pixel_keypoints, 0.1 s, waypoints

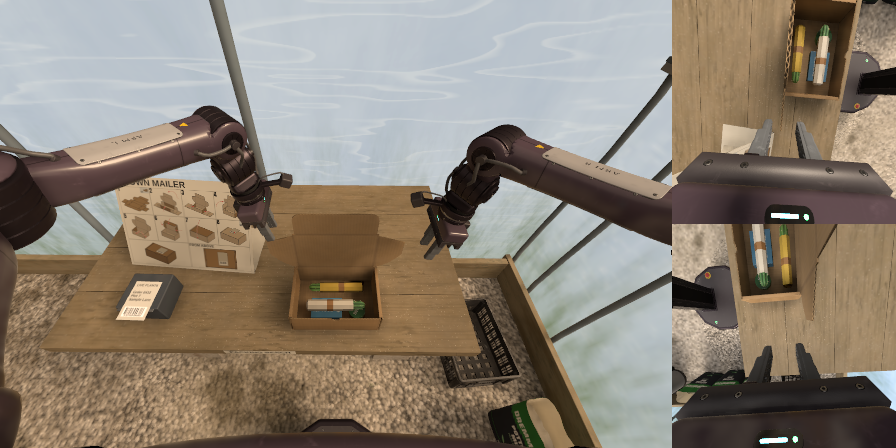R 224 59 673, -18 65 74, -1 -75 66, 33. L -165 15 694, 17 64 75, 0 76 -65, 33. Base. Head 0 49. Camera 1615, 0 -65 -76

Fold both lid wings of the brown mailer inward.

R582454543565518537562495536 L414457500 B500500500 E499500
